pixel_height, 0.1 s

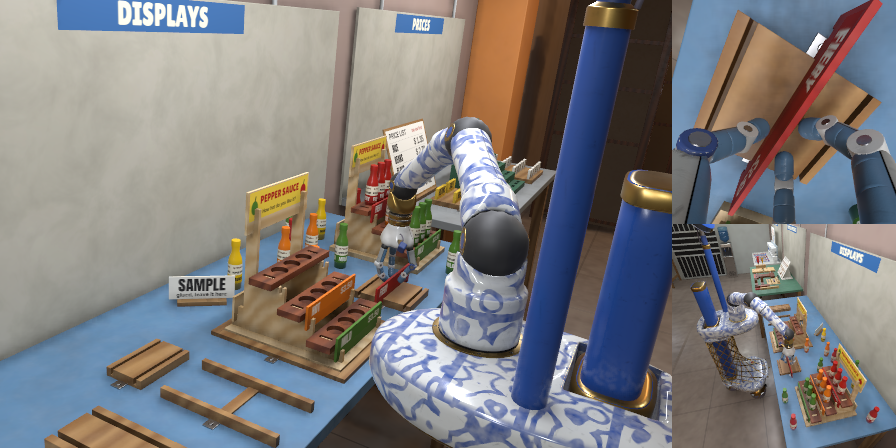R 210 655 1562, 0 100 0, -88 0 47, 30, tips 0 -23 146, 20 12 147, -19 11 147. Base. Camera 715, 3 32 95, 100 -9 0

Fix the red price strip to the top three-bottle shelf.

R392275059500500500499t500501500i499500500m501499500 B500500500
